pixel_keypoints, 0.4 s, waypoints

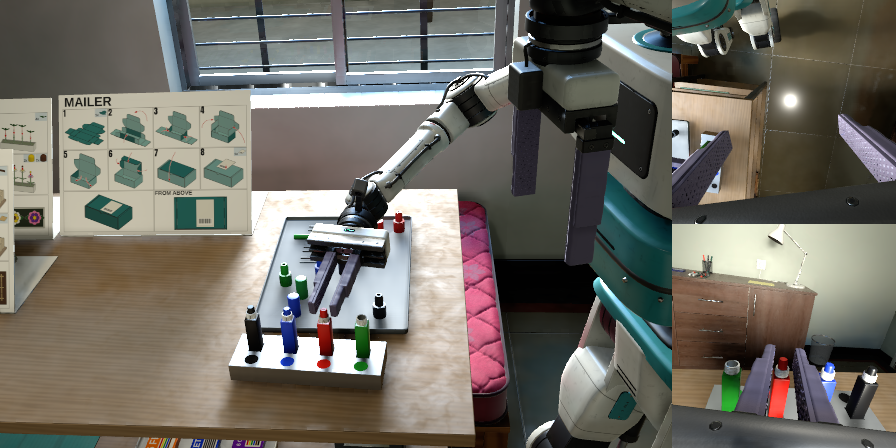R -17 124 1163, -28 62 -73, -95 -9 28, 22. L 214 -9 761, 7 86 51, 16 49 -86, 128. Base. Camera 1591, -7 -86 -51

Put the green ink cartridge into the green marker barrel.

R509524502500603504472598507
